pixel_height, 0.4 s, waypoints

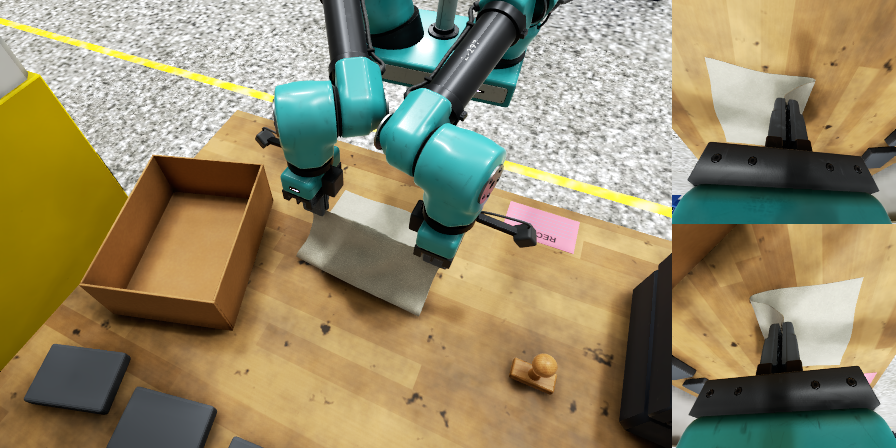R -65 563 440, -1 100 -2, 49 2 87, 2. L 125 562 332, -1 100 -3, -48 -3 -87, 2. Camera 671, -4 82 58, 100 5 0

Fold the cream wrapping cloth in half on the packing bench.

R331198065503502499498 L444247065502501499498
